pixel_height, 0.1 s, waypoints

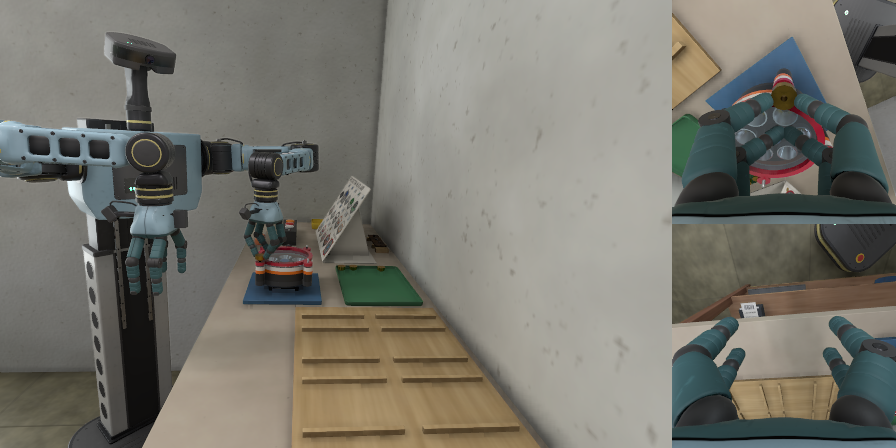R -307 260 635, 1 100 -1, -1 1 100, 87, tips 19 -52 131, 19 52 131, -19 52 131, -19 -52 131. L -168 296 922, 0 100 0, -89 0 46, 18, tips 18 17 130, 19 -17 131, -19 -6 127, -19 6 127. Base. Camera 422, 1 23 97, 100 -5 0

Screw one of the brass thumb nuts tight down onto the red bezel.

R159275162501501501499t500500500i500500500m500500500r500500500 L267253127500616500485t500488495i500519492m500507496r500493497 B500500499
